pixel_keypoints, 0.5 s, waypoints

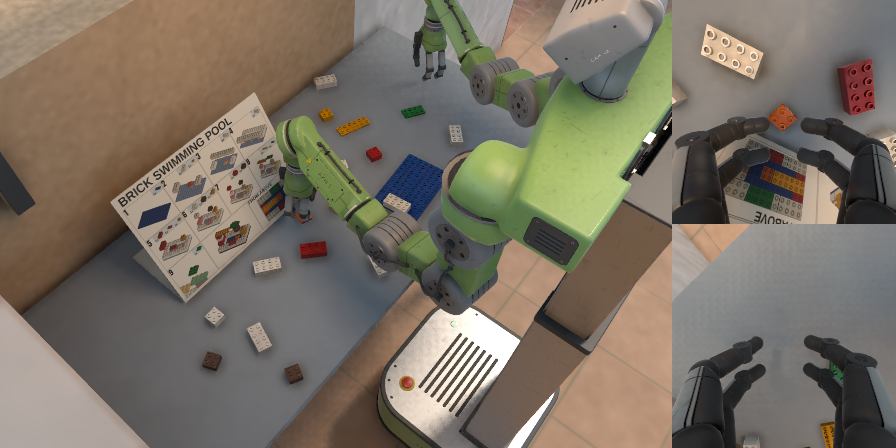R 267 -455 1750, 0 57 82, 28 79 -54, 45, tips 18 -31 147, 18 30 147, -18 31 147, -18 -31 147. L -83 -44 1483, 0 56 83, -21 81 -55, 30, tips 19 24 131, 18 -22 130, -18 -22 131, -18 22 131. Base. Camera 1249, 0 -57 -82

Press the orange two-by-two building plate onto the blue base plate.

R595216500586257499593277501t500500500i500500500m500500500r500500500 L466445521464495524469475520t500498500i500500500m500500500r500500500 B500500500
